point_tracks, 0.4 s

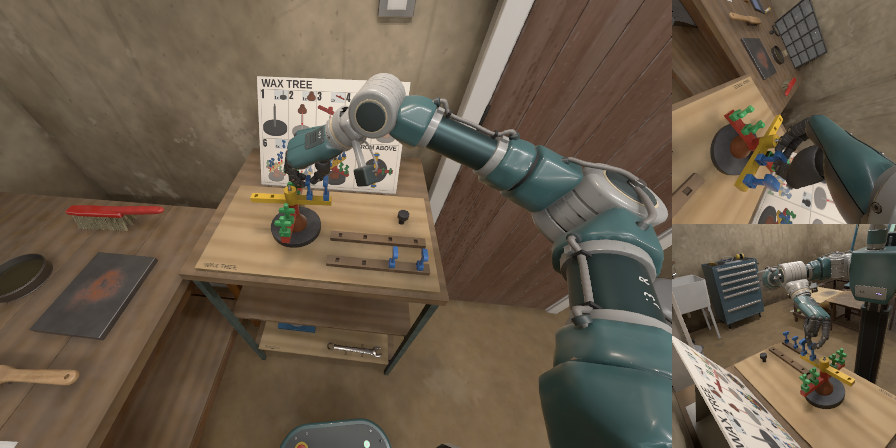R -58 -95 534, -8 32 94, -100 -1 -8, 8, tips 16 37 123, 24 60 125, 6 59 125, -10 43 56, -22 42 51. Camera 1375, 0 -66 -75
0: (305.8, 143.5, 0.421)
1: (314.1, 178.6, 0.535)
2: (301.1, 178.3, 0.533)
3: (0.016, 0.037, 0.123)
4: (0.024, 0.060, 0.125)
5: (0.006, 0.059, 0.125)
6: (-0.010, 0.043, 0.056)
7: (-0.022, 0.042, 0.051)

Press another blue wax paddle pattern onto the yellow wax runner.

0: (323.0, 132.5, 0.383)
1: (330.0, 173.0, 0.497)
2: (314.2, 172.4, 0.495)
3: (0.016, 0.035, 0.122)
4: (0.024, 0.063, 0.124)
5: (0.006, 0.062, 0.124)
7: (-0.021, 0.041, 0.051)
